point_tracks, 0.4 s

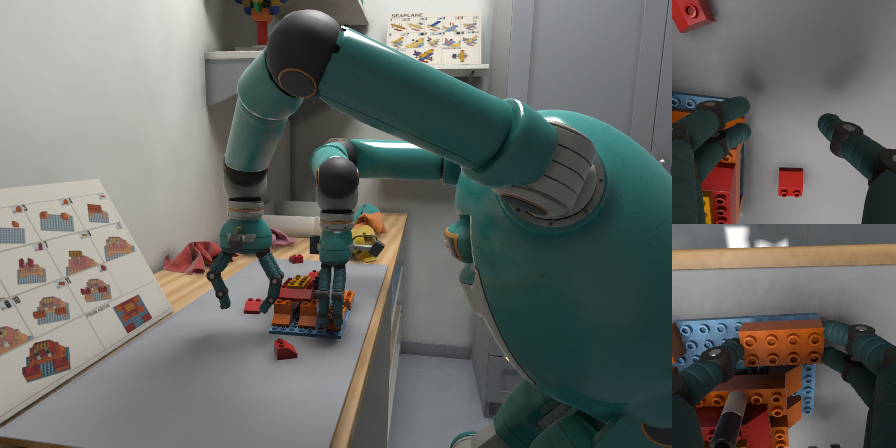R -1 153 855, -2 99 15, -15 15 -98, 58, tips 0 -39 145, 12 37 146, -12 36 146. L -156 134 837, -3 99 15, -100 -4 7, 53, tips 0 36 146, 12 -34 147, -12 -34 146. Base. Camera 338, 1 -99 -16
0: (335.3, 242.9, 0.837)
1: (337.4, 302.7, 0.893)
2: (330.6, 317.0, 0.817)
3: (0.000, -0.039, 0.145)
4: (0.012, 0.037, 0.146)
5: (-0.012, 0.036, 0.146)
10: (244.6, 231.9, 0.819)
11: (224.1, 299.1, 0.840)
12: (265.6, 301.1, 0.835)
13: (0.000, 0.036, 0.146)
14: (0.012, -0.034, 0.147)
15: (-0.012, -0.034, 0.146)
base: (0.000, 0.000, 0.000)

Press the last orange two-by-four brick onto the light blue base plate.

0: (334.9, 249.2, 0.839)
1: (336.4, 309.8, 0.888)
2: (330.9, 321.8, 0.826)
3: (0.000, -0.025, 0.143)
4: (0.012, 0.025, 0.145)
5: (-0.012, 0.025, 0.144)
10: (244.7, 231.7, 0.819)
11: (224.1, 299.0, 0.840)
12: (265.9, 301.0, 0.835)
14: (0.012, -0.035, 0.147)
15: (-0.012, -0.035, 0.146)
